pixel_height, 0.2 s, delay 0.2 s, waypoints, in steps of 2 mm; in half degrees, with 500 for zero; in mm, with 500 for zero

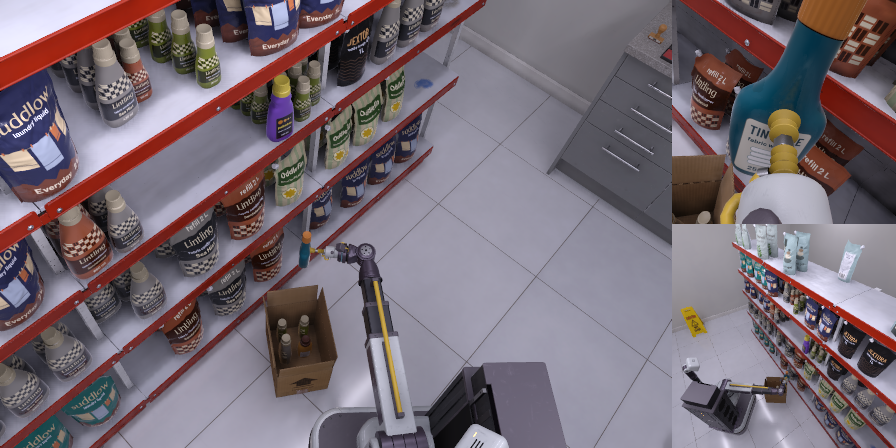R 85 1731 1039, -99 7 9, 3 -55 84, 0. Camera 2390, 8 83 55, 99 -10 0

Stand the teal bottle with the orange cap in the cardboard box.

R322252288500494500500
